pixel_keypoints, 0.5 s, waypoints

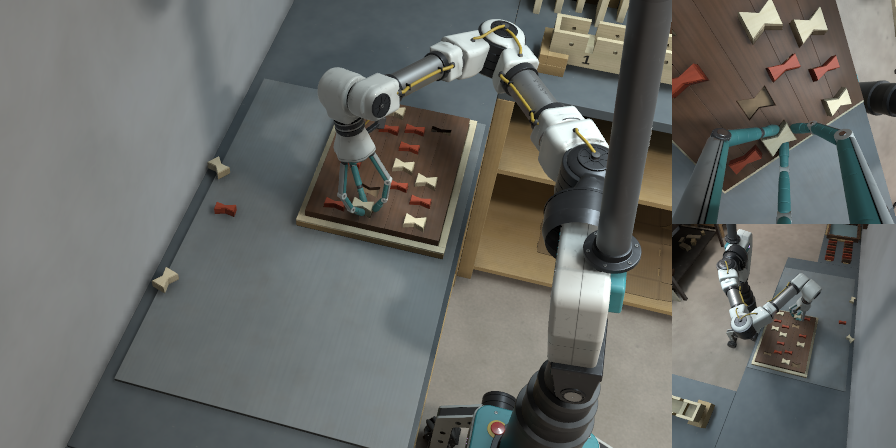R 64 -37 1832, 18 74 64, 26 60 -76, 18, tips 0 -15 199, 15 8 199, -12 7 199. Base. Camera 2259, 2 -63 -78

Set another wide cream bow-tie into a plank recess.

R520408501527465502532484500t500496501i502501499m498501500 B500500500
